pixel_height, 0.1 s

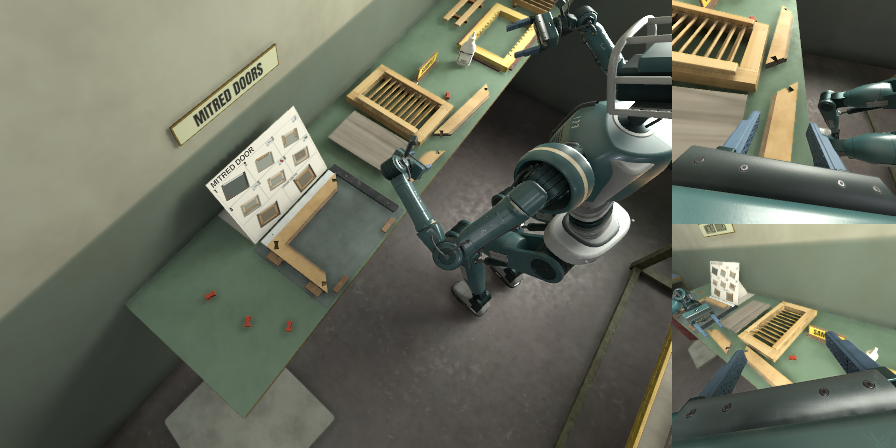R 614 869 1122, -92 38 -2, -6 -8 100, 110. L 301 1067 768, 57 60 56, 71 0 -71, 65. Base. Camera 1131, 1 90 44, 100 -1 0

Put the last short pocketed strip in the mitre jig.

R513040262500500500500 L419161049499499500500 B500500500
